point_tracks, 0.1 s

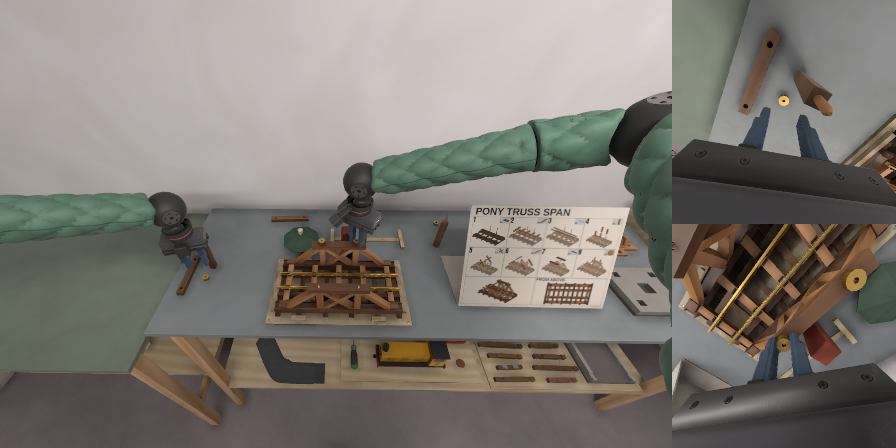R 61 49 777, 0 73 69, -83 -38 41, 18. L -417 116 794, 0 72 69, 97 -17 18, 38. Base. Head 1 43. Camera 1598, 0 -73 -69
0: (358.2, 208.4, 0.695)
1: (361.3, 242.2, 0.770)
2: (350.3, 237.0, 0.785)
10: (180.0, 233.7, 0.711)
11: (206.4, 259.6, 0.799)
12: (186.0, 263.4, 0.789)
base: (0.000, 0.000, 0.000)
head: (0.025, 0.750)

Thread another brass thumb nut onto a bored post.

0: (357.9, 208.6, 0.695)
1: (357.2, 242.1, 0.771)
2: (353.7, 237.6, 0.783)
10: (180.1, 233.7, 0.711)
11: (206.5, 259.6, 0.799)
12: (186.1, 263.4, 0.789)
head: (0.023, 0.749)
